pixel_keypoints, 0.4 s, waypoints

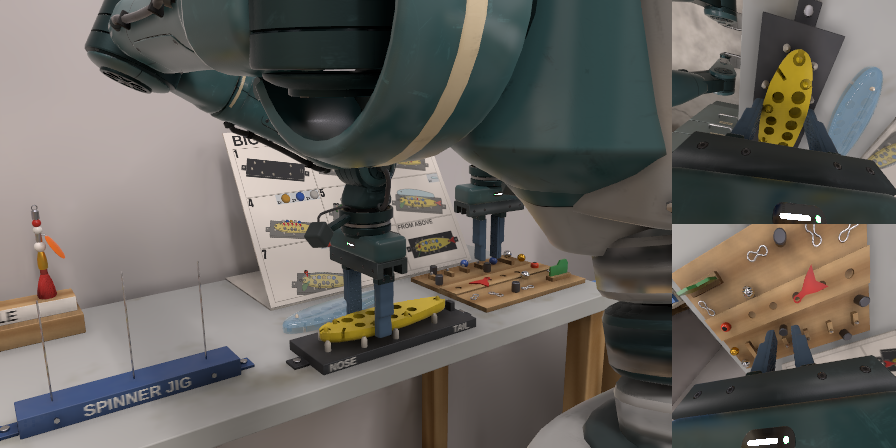R 264 49 1042, 4 97 24, -93 12 -36, 21. L 43 126 794, 3 97 23, -53 -17 83, 56. Base. Camera 341, -3 -97 -23

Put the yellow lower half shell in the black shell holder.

R651439500 L529516502516634497546659506 B500500500
